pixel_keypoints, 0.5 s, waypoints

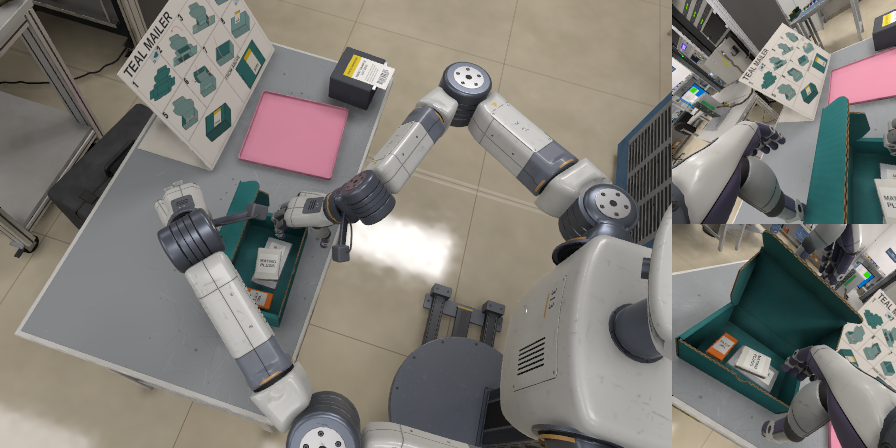R -67 27 979, -8 44 89, -96 -27 4, 73, tips 15 3 125, 21 91 125, 4 91 125, -13 91 122, -28 93 108. L -249 -5 880, -12 35 93, 40 87 -28, 86, tips 15 4 124, 21 -98 125, 4 -97 125, -12 -98 121, -28 -98 106. Base. Camera 994, 7 -44 -89

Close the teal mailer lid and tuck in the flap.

R479421552493489533452476527t500499500i500501500m500500500r500500500 L352454501372531502355458500t500500500m500500500r500499500l500501500 B500500500
